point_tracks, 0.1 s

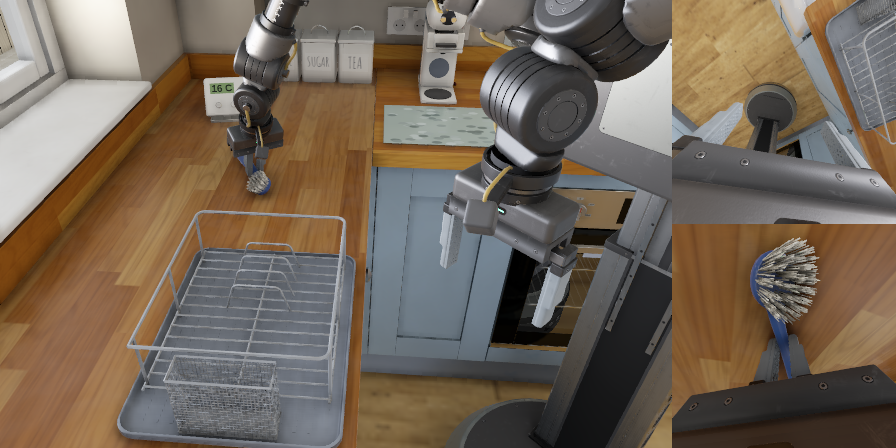R -184 -125 1198, -14 61 78, -89 27 -38, 15. L 170 63 572, 0 81 58, -65 -44 62, 110. Camera 613, 0 -81 -58
0: (254.7, 127.7, 1.105)
1: (260.7, 165.8, 1.205)
2: (246.1, 169.5, 1.191)
10: (514.5, 186.6, 0.502)
11: (445.7, 252.9, 0.612)
12: (546.6, 314.9, 0.531)

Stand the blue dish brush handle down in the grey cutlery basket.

0: (254.2, 117.6, 1.093)
1: (256.8, 158.3, 1.189)
2: (248.1, 160.3, 1.181)
10: (514.7, 186.7, 0.502)
11: (445.8, 253.0, 0.612)
12: (546.7, 315.0, 0.531)
